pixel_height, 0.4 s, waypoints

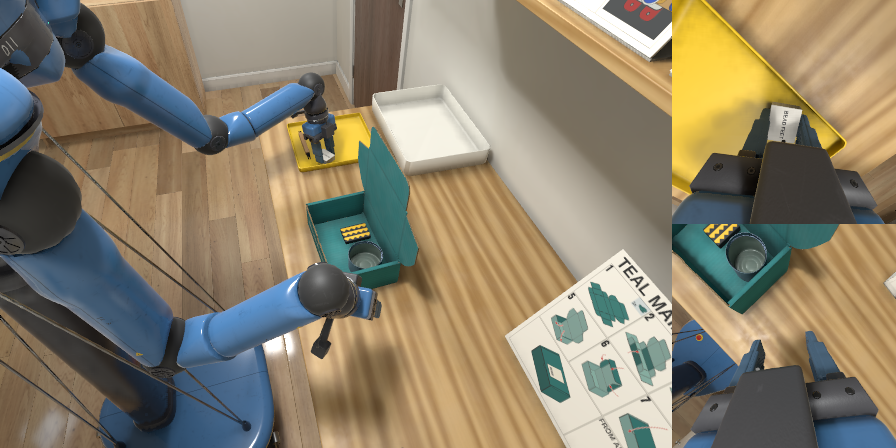R 34 722 424, 27 88 39, 94 -15 -31, 60. L -48 847 1036, 14 98 -13, -68 0 -73, 39. Base. Camera 867, -1 75 66, 100 2 0

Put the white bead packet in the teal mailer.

R358306145 L323140083507497489494 B500500500
